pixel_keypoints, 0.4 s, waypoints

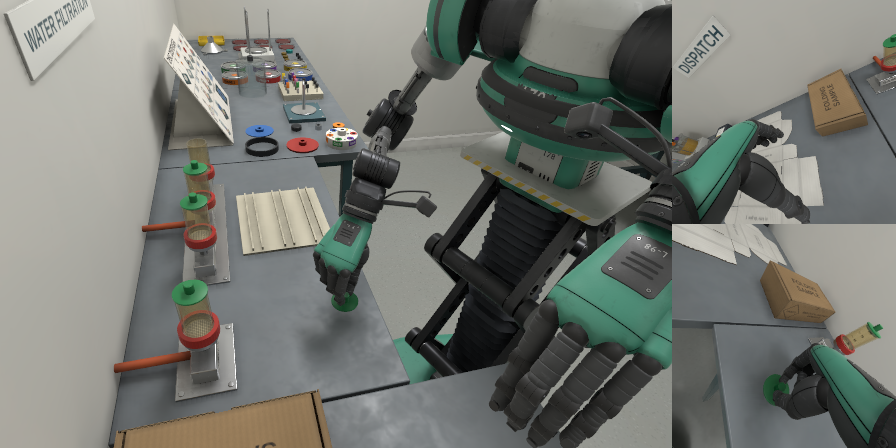R 17 121 727, -4 80 60, -52 50 -70, 1, tips 16 37 124, 15 63 125, 7 44 68, -10 41 60, -22 40 55. L 180 120 348, -4 80 59, 82 -31 48, 96, tips 15 12 123, 21 -106 124, 4 -106 125, -13 -107 122, -28 -104 102. Camera 585, 3 -80 -60

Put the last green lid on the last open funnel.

R458427565463508555457514563t501503500i500497499m500500500r500500500l500500500 L775552501
